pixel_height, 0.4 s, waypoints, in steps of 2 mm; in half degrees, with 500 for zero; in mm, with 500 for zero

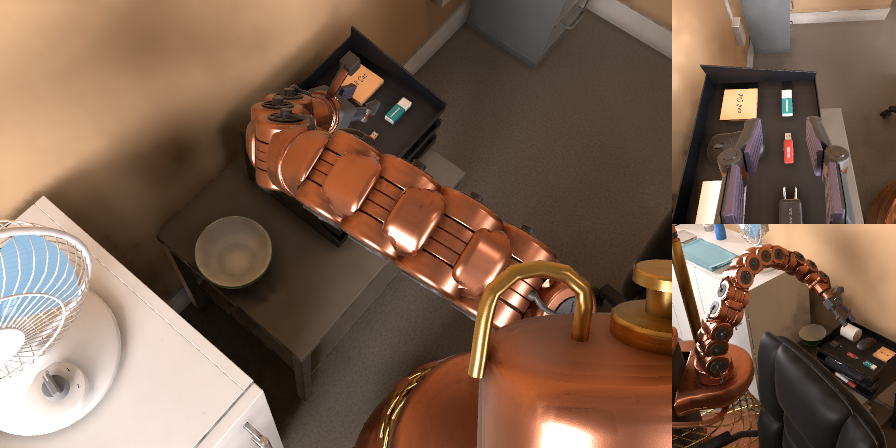R 67 983 687, 51 59 62, 77 0 -64, 40. Camera 1752, 2 91 42, 100 -3 0

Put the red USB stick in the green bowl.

R357129338500500500500
